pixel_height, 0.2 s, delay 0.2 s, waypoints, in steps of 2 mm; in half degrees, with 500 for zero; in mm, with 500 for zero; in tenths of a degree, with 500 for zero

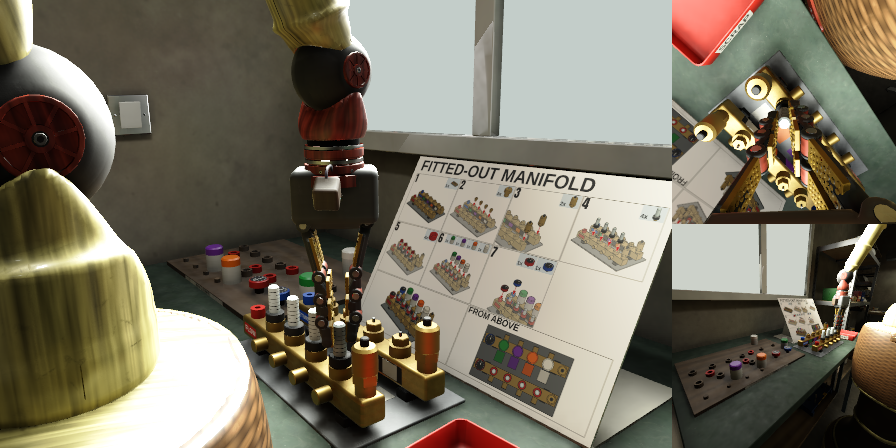R -3 251 582, 0 100 0, -100 0 5, 12. Base. Camera 1215, -1 22 97, 100 3 0

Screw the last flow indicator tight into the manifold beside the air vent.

R338323482500535500495 B500501500
